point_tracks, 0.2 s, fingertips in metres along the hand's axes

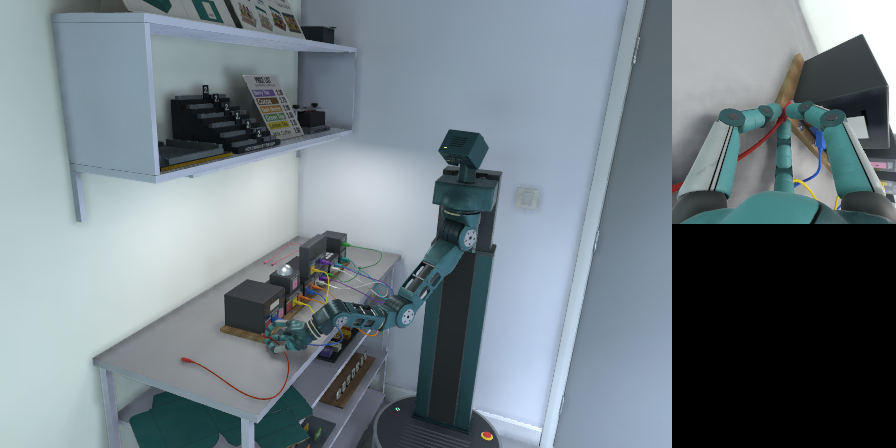R -207 357 1529, -82 19 55, 29 -68 67, 8, tips 0 -12 151, 10 6 151, -12 7 151. Base. Camera 1671, 4 -95 -30
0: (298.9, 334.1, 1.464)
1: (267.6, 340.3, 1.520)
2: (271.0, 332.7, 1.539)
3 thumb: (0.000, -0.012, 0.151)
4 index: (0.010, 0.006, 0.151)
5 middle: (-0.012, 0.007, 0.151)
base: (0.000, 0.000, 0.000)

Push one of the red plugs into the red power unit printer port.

0: (303.8, 332.2, 1.452)
1: (272.6, 337.4, 1.511)
2: (275.0, 332.0, 1.524)
3 thumb: (0.000, -0.008, 0.149)
4 index: (0.006, 0.003, 0.149)
5 middle: (-0.005, 0.003, 0.148)
base: (0.000, 0.000, 0.001)
